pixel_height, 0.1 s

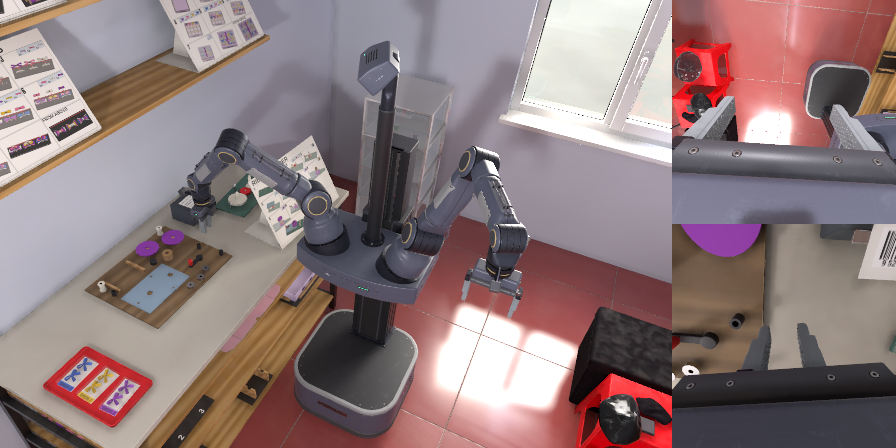R -449 1374 1604, 0 100 0, 30 0 95, 30. L 435 1033 938, 0 100 0, -89 0 45, 110. Base. Camera 1441, 3 64 77, 100 -4 0

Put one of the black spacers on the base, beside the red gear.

R200234060500499500500 L486302407500500500500 B500500500
